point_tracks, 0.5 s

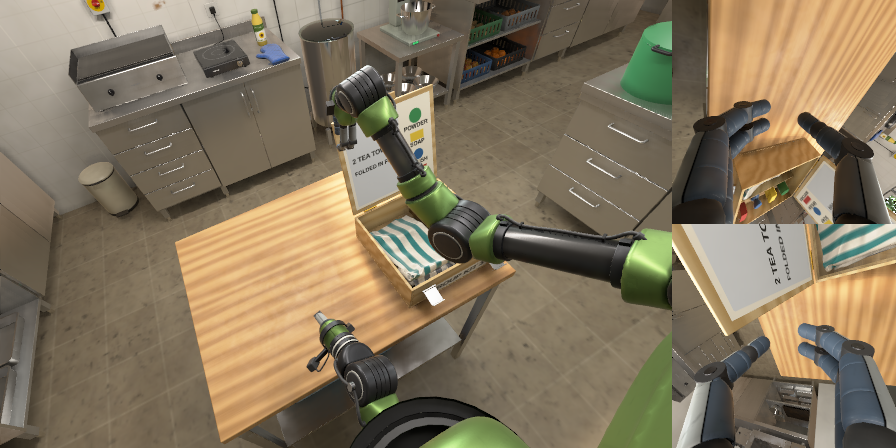R 13 -230 870, -6 40 91, 31 88 -36, 30, tips 0 -24 145, 12 24 147, -12 23 147. L -14 265 817, -14 16 98, -63 -77 4, 30, tips 0 24 145, 12 -23 147, -12 -23 146. Base. Camera 952, -11 -64 -76
0: (344.1, 103.2, 0.760)
1: (337.0, 129.1, 0.879)
2: (343.0, 143.9, 0.861)
3: (0.000, -0.024, 0.145)
4: (0.012, 0.024, 0.147)
5: (-0.012, 0.023, 0.147)
10: (336.6, 338.0, 0.700)
11: (323.1, 321.6, 0.818)
12: (335.8, 337.3, 0.816)
13: (0.000, 0.024, 0.145)
14: (0.012, -0.023, 0.147)
15: (-0.012, -0.023, 0.146)
base: (0.000, 0.000, 0.000)

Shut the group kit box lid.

0: (322.4, 85.8, 0.742)
1: (317.6, 112.1, 0.862)
2: (323.9, 127.5, 0.847)
3: (0.000, -0.025, 0.146)
5: (-0.012, 0.023, 0.146)
10: (321.6, 359.7, 0.680)
11: (307.0, 337.1, 0.796)
12: (320.2, 352.4, 0.799)
14: (0.012, -0.024, 0.147)
